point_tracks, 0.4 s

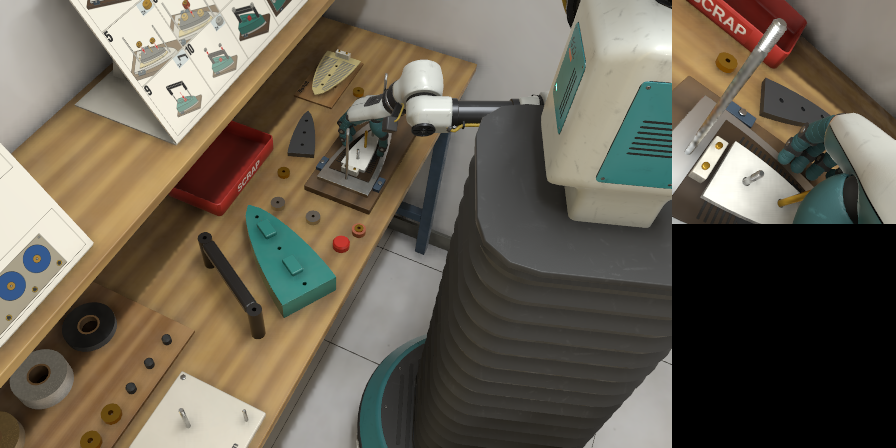R 58 -167 1374, 0 61 79, -89 -36 27, 62, tips 15 8 125, 21 85 125, 4 85 126, -13 86 122, -28 88 109. Base. Camera 1035, 1 -61 -79
0: (364.8, 101.1, 1.279)
1: (380.3, 150.6, 1.363)
2: (345.0, 137.9, 1.385)
3: (0.015, 0.008, 0.125)
4: (0.021, 0.085, 0.125)
5: (0.004, 0.085, 0.126)
6: (-0.013, 0.086, 0.122)
7: (-0.028, 0.088, 0.109)
base: (0.000, 0.000, 0.000)

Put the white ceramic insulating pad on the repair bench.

0: (364.6, 100.6, 1.279)
1: (375.2, 148.4, 1.366)
2: (349.6, 139.2, 1.383)
3: (0.015, 0.019, 0.125)
4: (0.021, 0.073, 0.125)
5: (0.004, 0.073, 0.126)
6: (-0.013, 0.074, 0.122)
7: (-0.028, 0.076, 0.109)
